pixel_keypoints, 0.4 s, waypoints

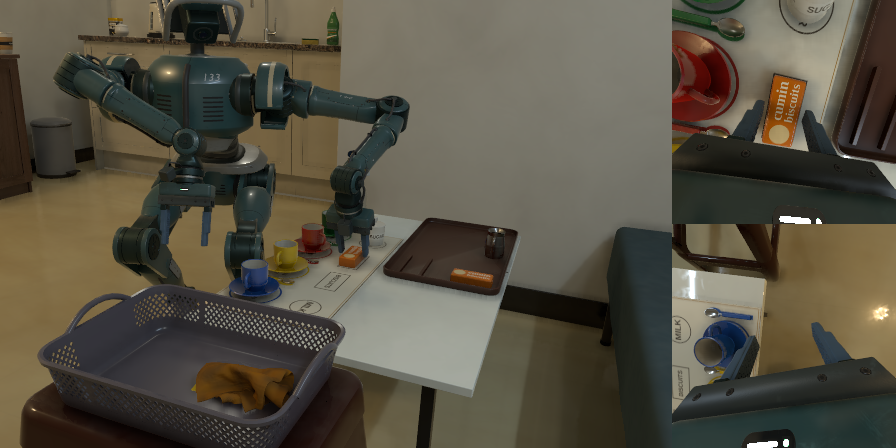R -325 34 1216, -5 100 -2, -100 -5 3, 74. L 44 65 1438, 10 80 59, 92 15 -35, 54. Base. Camera 543, 4 -95 -31

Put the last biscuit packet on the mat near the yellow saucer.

R352439500 L528461479548526472523516482 B500500500
